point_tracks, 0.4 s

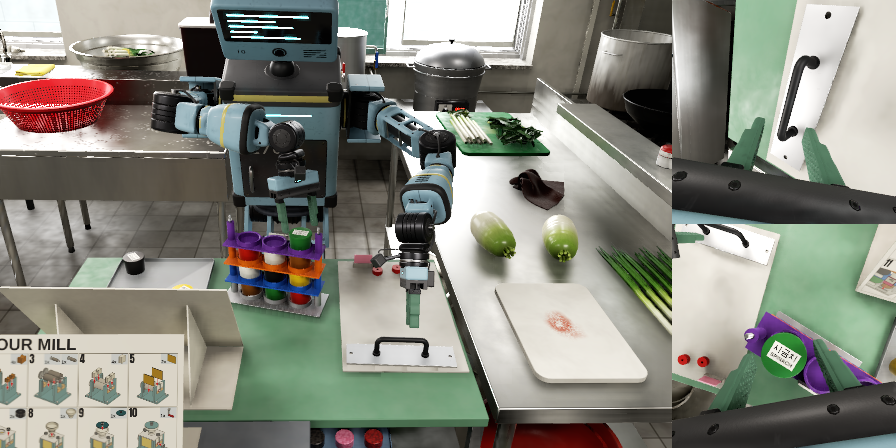R -86 1 1361, 13 96 24, -86 23 -46, 66. L 170 216 1279, -3 100 -6, -1 6 100, 44. Base. Camera 1733, 3 -88 -47
0: (291.5, 173.5, 1.333)
1: (314.6, 219.3, 1.381)
2: (282.6, 227.5, 1.341)
10: (412.6, 266.0, 1.286)
11: (409.5, 318.5, 1.311)
12: (413.5, 321.7, 1.247)
base: (0.000, 0.000, 0.000)

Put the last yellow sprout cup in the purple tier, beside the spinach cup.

0: (272.2, 170.1, 1.317)
1: (297.0, 217.4, 1.358)
2: (260.8, 222.5, 1.347)
10: (412.5, 266.1, 1.286)
11: (409.5, 318.5, 1.311)
12: (413.5, 321.8, 1.247)
